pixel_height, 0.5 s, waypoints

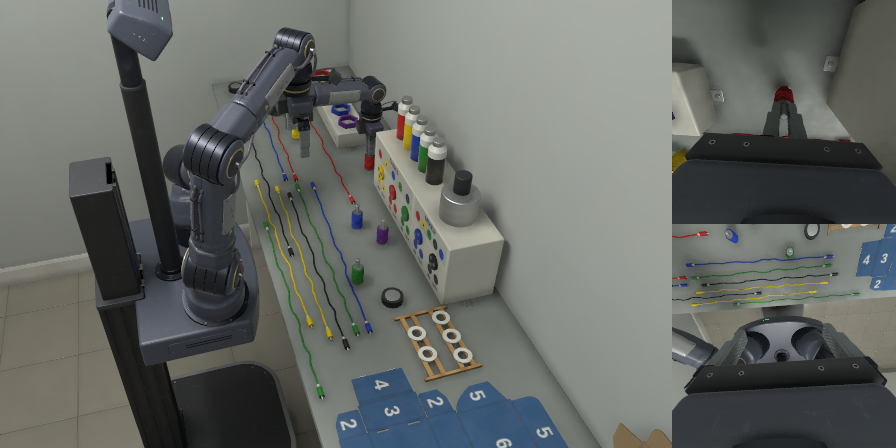R -86 830 1282, 0 100 0, 29 0 -96, 110. L 113 1226 1822, 0 100 0, 28 0 -96, 10. Base. Camera 1301, 0 65 76, 100 0 0

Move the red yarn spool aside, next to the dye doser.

R297137471500500500500 L369149075499499500519 B501500500
